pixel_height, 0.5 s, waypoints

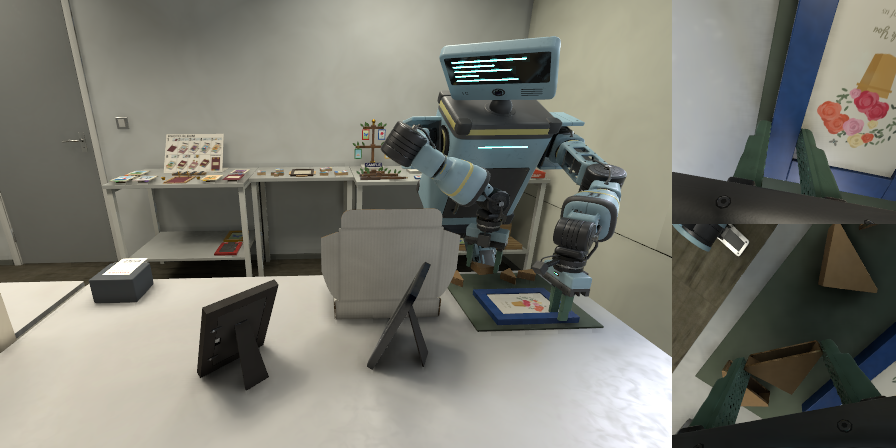R 446 474 995, 0 100 2, 83 1 -56, 67. L 558 503 782, 0 100 -2, -4 2 100, 26. Base. Camera 536, 0 32 95, 100 0 0

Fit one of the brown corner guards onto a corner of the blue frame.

R493284064499509500496 L565310036498500500489 B500500500
